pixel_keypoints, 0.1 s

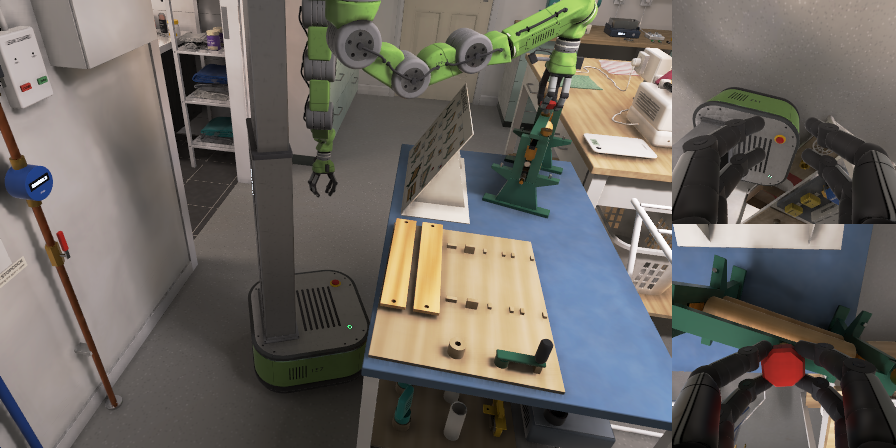R 615 -347 1331, -4 82 57, 15 -56 82, 21, tips 19 -19 145, 18 18 146, -18 18 145, -18 -19 145. L -59 -139 2008, -4 92 38, 91 -12 40, 40, tips 18 28 147, 18 -27 147, -18 -27 147, -18 27 147. Base. Camera 1574, 3 -82 -56

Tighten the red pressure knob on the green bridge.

R724255499710320505713317493t499518492i501472486m501473487r501526488 L487411500493450501478452499t500500500i500500500m500500500r500500500 B500500500
